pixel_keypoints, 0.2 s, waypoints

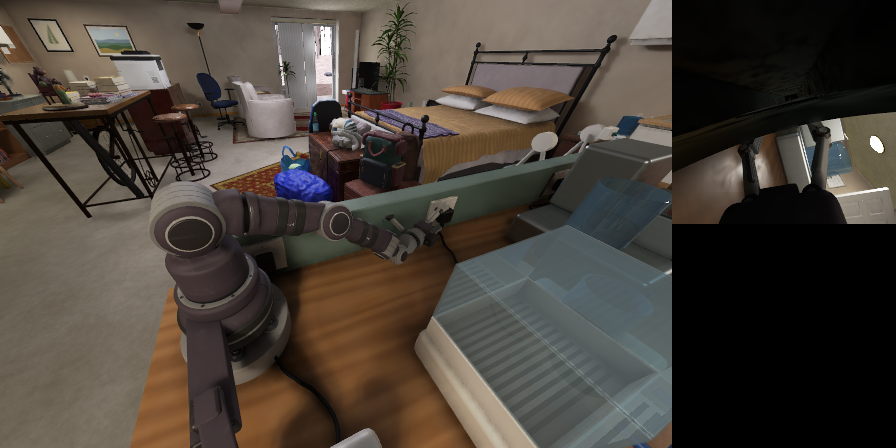R 269 -14 578, 76 -40 52, 0 -80 -60, 54. Camera 401, 0 -80 -60

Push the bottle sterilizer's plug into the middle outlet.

R572523388598508405606470396
